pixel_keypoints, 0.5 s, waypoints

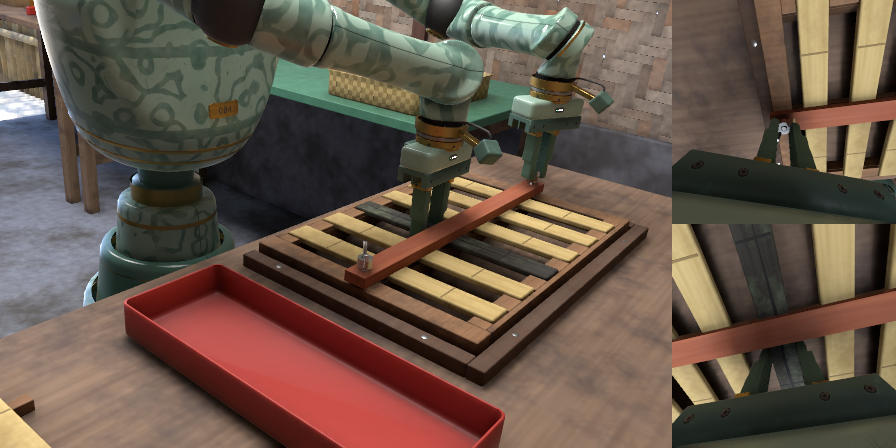R 127 2 917, -8 91 40, -64 26 -72, 35. L 324 -88 1068, -8 91 40, -87 13 -47, 16. Base. Camera 392, 7 -91 -40

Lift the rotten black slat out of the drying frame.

R601372498591491487583496515 L711311500692419503701418496 B500500500
